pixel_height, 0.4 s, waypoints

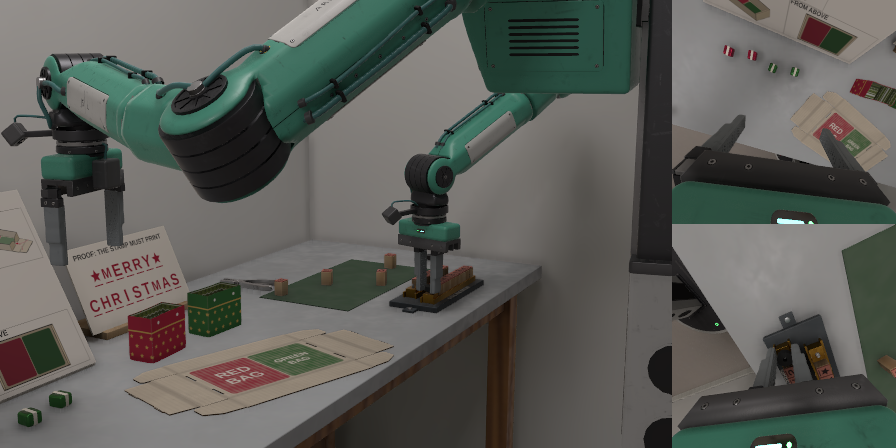R 169 442 1678, 0 100 0, -73 0 69, 22. L -320 252 1168, 0 100 0, 35 0 94, 110. Base. Camera 486, 0 19 98, 100 1 0

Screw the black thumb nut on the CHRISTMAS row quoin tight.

R426284044500555500495 L087245234500500500500 B500500500
